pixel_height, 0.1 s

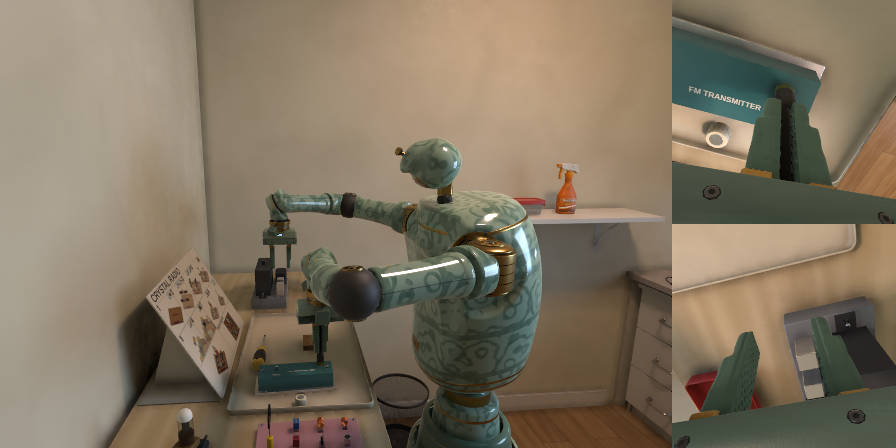R -186 420 1371, 0 100 0, -100 0 -8, 40. L -39 508 964, 0 100 0, 98 0 20, 7. Base. Camera 605, 0 20 98, 100 0 0

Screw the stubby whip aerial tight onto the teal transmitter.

R280263184500500500500 L319346096499560501497 B500500500
